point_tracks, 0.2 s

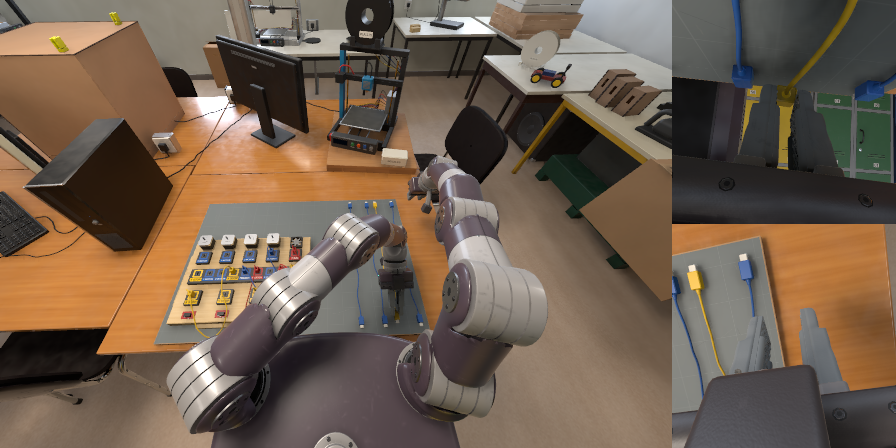R 291 -104 869, -1 20 98, 100 -2 1, 27. L 183 260 711, 5 100 7, 100 -5 -3, 14. Base. Camera 767, 0 -62 -79
0: (426.4, 182.8, 0.751)
1: (407.4, 194.9, 0.868)
2: (420.0, 194.7, 0.869)
10: (394.1, 269.9, 0.703)
11: (401.0, 308.7, 0.711)
12: (389.8, 309.1, 0.712)
base: (0.000, 0.000, 0.000)

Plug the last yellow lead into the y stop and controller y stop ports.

0: (424.8, 182.7, 0.754)
1: (406.1, 195.0, 0.871)
2: (418.6, 194.7, 0.872)
10: (391.8, 265.0, 0.685)
11: (396.1, 303.6, 0.702)
12: (389.3, 303.5, 0.704)
